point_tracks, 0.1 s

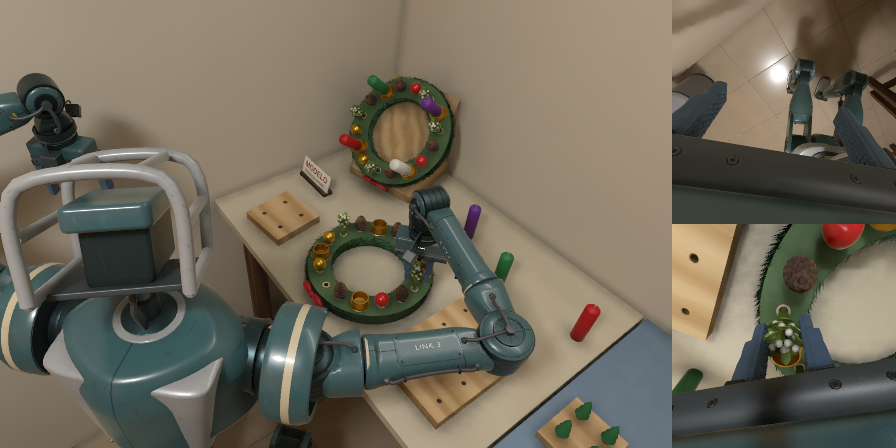R 181 113 1109, -1 74 68, -96 -19 19, 31. L -501 -64 977, -2 73 68, 98 14 -12, 110. Base. Camera 1716, 2 -73 -68
0: (423.2, 234.7, 1.028)
1: (427.5, 275.7, 1.104)
2: (404.8, 270.9, 1.114)
10: (58.9, 139.2, 0.895)
11: (111.3, 195.1, 0.969)
12: (50.7, 186.3, 0.985)
base: (0.000, 0.000, 0.000)

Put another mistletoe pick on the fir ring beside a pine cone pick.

0: (422.9, 236.4, 1.031)
1: (426.3, 277.0, 1.108)
2: (405.4, 272.5, 1.117)
10: (58.8, 139.1, 0.895)
11: (111.3, 195.0, 0.969)
12: (50.7, 186.1, 0.985)
